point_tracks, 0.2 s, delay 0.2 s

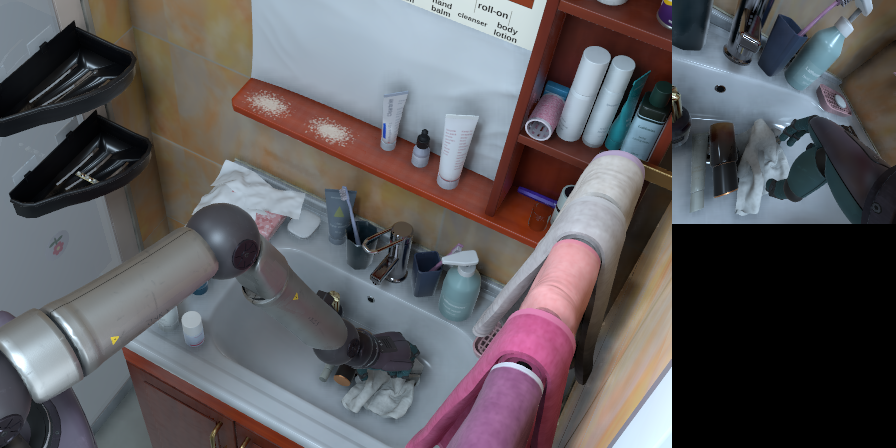R 86 263 1622, -4 60 80, 90 -33 29, 61, tips 16 9 124, 24 85 125, 6 85 126, -10 40 66, -21 39 59. Camera 1542, 4 -60 -80
0: (387.8, 333.9, 1.526)
1: (362.2, 374.8, 1.610)
2: (401.3, 358.3, 1.634)
3: (0.016, 0.009, 0.124)
4: (0.024, 0.085, 0.125)
5: (0.006, 0.085, 0.126)
6: (-0.010, 0.040, 0.066)
7: (-0.021, 0.039, 0.059)

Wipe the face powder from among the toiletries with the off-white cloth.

0: (380.0, 349.9, 1.569)
1: (355.4, 388.9, 1.653)
2: (393.8, 372.5, 1.677)
3: (0.016, 0.008, 0.124)
4: (0.024, 0.086, 0.125)
5: (0.006, 0.085, 0.125)
6: (-0.010, 0.041, 0.065)
